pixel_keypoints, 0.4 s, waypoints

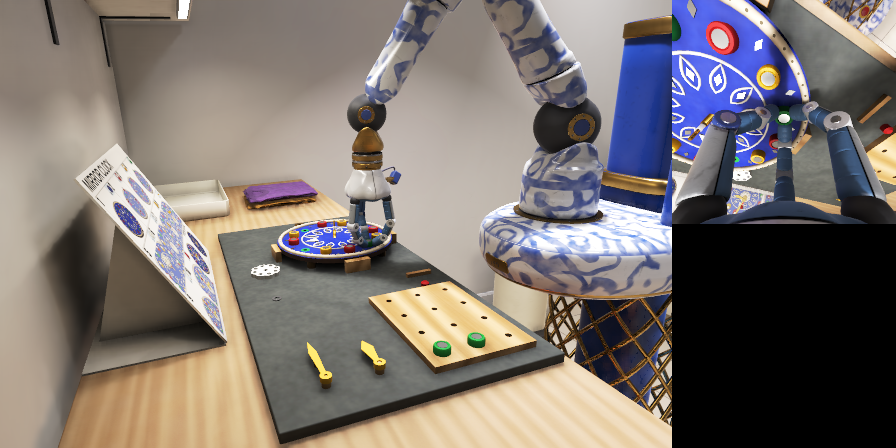R 66 32 907, 3 96 29, 28 27 -92, 13, tips 0 -15 145, 13 8 145, -12 8 145. Base. Camera 1176, -4 -95 -29

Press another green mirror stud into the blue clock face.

R530447505526525519537540490t500536472i459476455m540474455 B500500500
